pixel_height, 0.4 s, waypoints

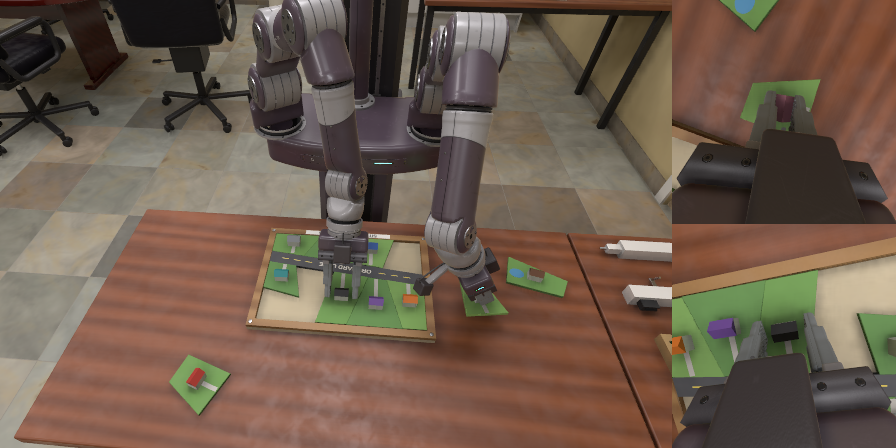R 7 684 463, -4 88 -47, -100 0 9, 45. L 280 656 439, 47 88 8, 17 0 -99, 20. Base. Camera 725, 0 73 69, 100 1 0

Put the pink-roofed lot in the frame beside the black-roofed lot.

R330284081495488499500 L473284089500527500480
